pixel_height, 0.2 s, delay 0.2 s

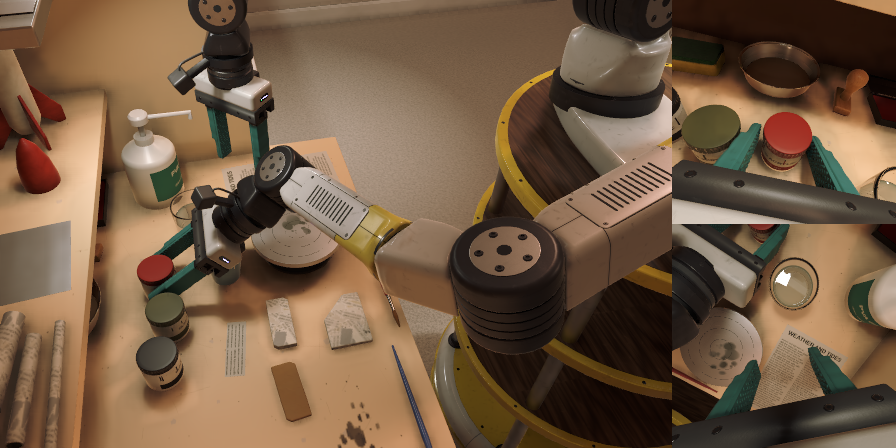R -145 572 711, 0 100 0, -85 0 52, 64. L -263 674 544, -78 60 -19, -23 0 97, 61. Camera 706, 1 71 70, 100 -1 0

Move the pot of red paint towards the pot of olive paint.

R241155134 L159276032500500500460
